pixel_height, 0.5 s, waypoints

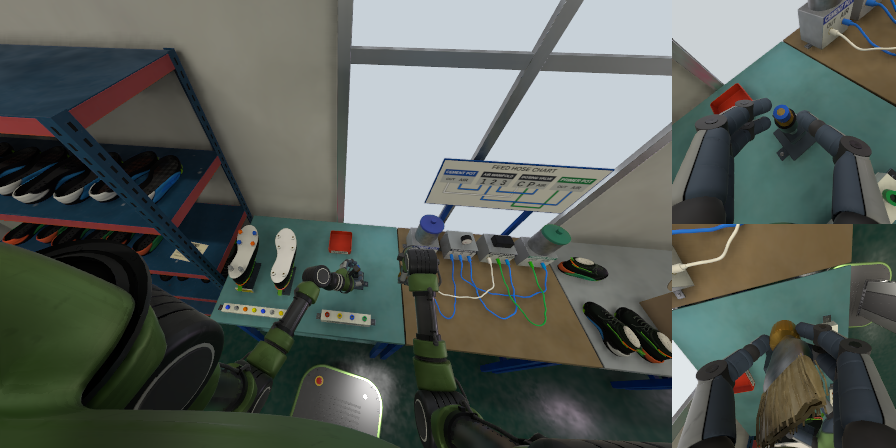R 254 784 366, 0 100 0, -24 0 -97, 25, tips 0 -22 145, 12 21 147, -12 20 146. L 83 843 417, 46 57 68, 64 32 -70, 27, tips 0 23 146, 12 -22 147, -12 -22 147. Base. Camera 1023, 0 79 61, 100 0 0

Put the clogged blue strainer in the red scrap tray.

R402273240500500500485t500515495i500487496m500490497 L357266173500500500501t500500500i500499500m500499500 B499500500
